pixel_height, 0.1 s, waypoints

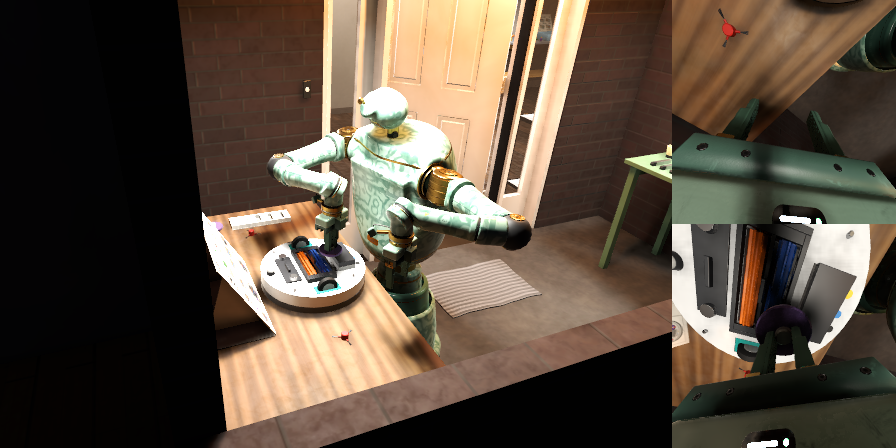R 6 861 1408, -1 100 0, 62 0 78, 22. L 198 843 1206, 0 100 0, 62 0 78, 68. Base. Camera 1022, 1 49 87, 100 -3 0

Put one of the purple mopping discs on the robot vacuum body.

R350254149499500499490 L396277179499500500500 B500500500
